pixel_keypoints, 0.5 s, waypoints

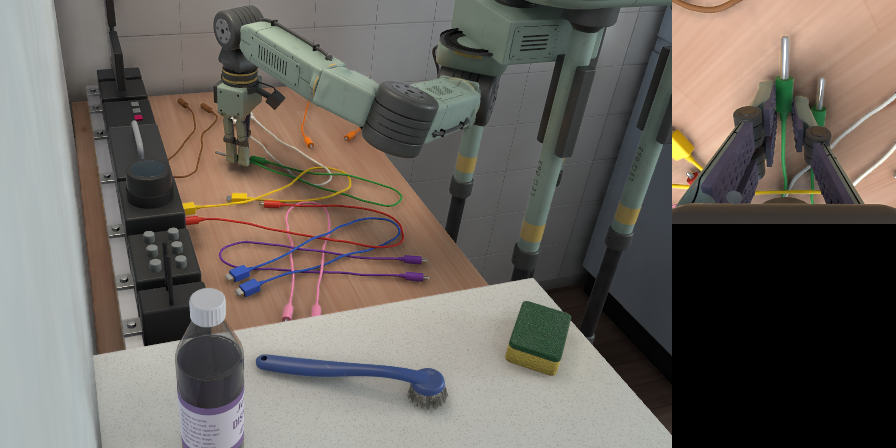R -183 -137 1393, -7 83 56, 34 -51 79, 12. Base. Camera 714, 7 -83 -56

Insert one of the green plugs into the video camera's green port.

R401299430400396436402388431 B500500500
